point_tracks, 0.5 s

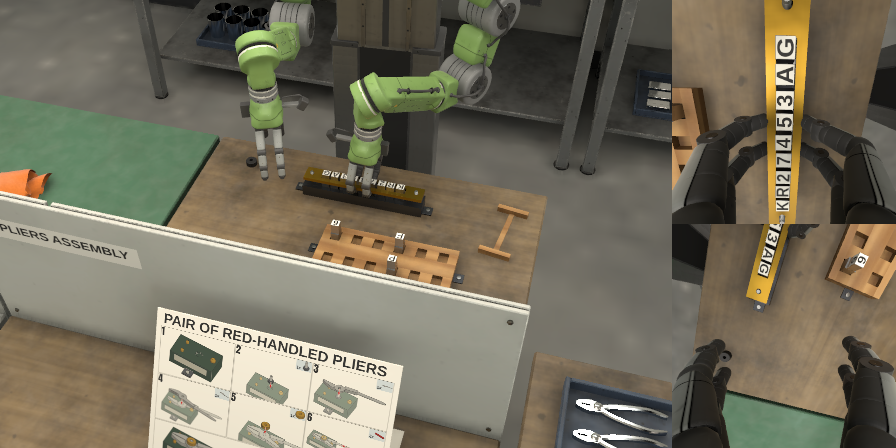R -139 -158 1804, 7 72 69, 6 69 -73, 126, tips 18 -74 147, 18 74 147, -18 74 147, -18 -74 147. L 63 -93 1881, -4 68 73, 30 -69 66, 31, tips 19 24 145, 18 -23 145, -18 -23 145, -18 24 145. Base. Camera 1330, -3 -70 -71
0: (265.0, 106.2, 1.721)
1: (271.8, 130.9, 1.857)
2: (272.2, 172.3, 1.751)
3: (0.018, -0.074, 0.147)
4: (0.018, 0.074, 0.147)
5: (-0.018, 0.074, 0.147)
6: (-0.018, -0.074, 0.147)
10: (365.7, 142.7, 1.793)
11: (365.4, 175.0, 1.897)
12: (359.1, 189.5, 1.864)
13: (0.019, 0.024, 0.145)
14: (0.018, -0.023, 0.145)
15: (-0.018, -0.023, 0.145)
16: (-0.018, 0.024, 0.145)
base: (0.000, 0.000, 0.000)

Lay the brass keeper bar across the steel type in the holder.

0: (265.1, 106.1, 1.722)
1: (271.8, 130.9, 1.857)
2: (272.2, 172.2, 1.751)
10: (366.3, 145.3, 1.797)
11: (365.1, 179.4, 1.897)
12: (360.6, 189.9, 1.872)
13: (0.019, 0.000, 0.135)
14: (0.018, 0.014, 0.126)
15: (-0.018, 0.012, 0.129)
16: (-0.018, -0.012, 0.128)
